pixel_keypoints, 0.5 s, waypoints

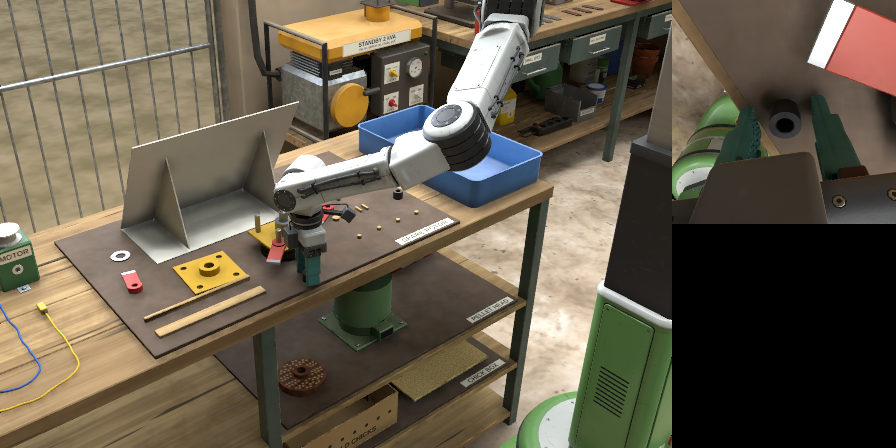R -59 103 1575, 1 87 50, -40 -46 80, 44. Base. Camera 903, -1 -87 -50

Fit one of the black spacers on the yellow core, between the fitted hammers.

R470499500475578508469566493
